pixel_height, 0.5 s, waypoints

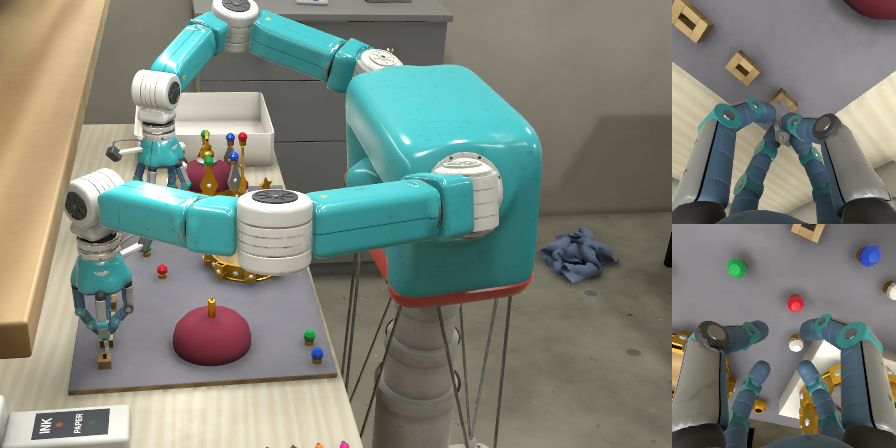R -293 721 1506, 2 100 0, 26 0 97, 39, tips 0 -26 123, 27 0 123, 0 26 123, -26 0 123. L -308 744 1099, 0 100 -1, 98 0 18, 0, tips 0 6 123, 18 0 122, 0 -7 123, -16 0 122. Base. Camera 819, 2 45 89, 100 -5 0

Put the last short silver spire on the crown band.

R129195063499480501500t500501500i500500500m500500500r499500500 L149285094500470500501t500489494i485500493m500517489r515500493 B500500500
